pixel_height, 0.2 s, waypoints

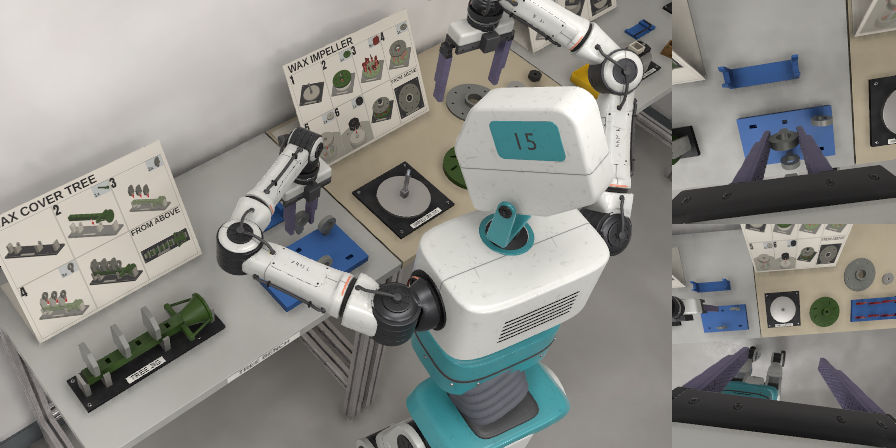R 361 1165 1373, 0 100 0, 89 0 46, 128. L 24 1507 1261, 0 100 1, 77 0 64, 47. Base. Camera 1631, 6 77 64, 100 -7 0

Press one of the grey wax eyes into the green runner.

R465085466 L290220154499511500490 B500500500
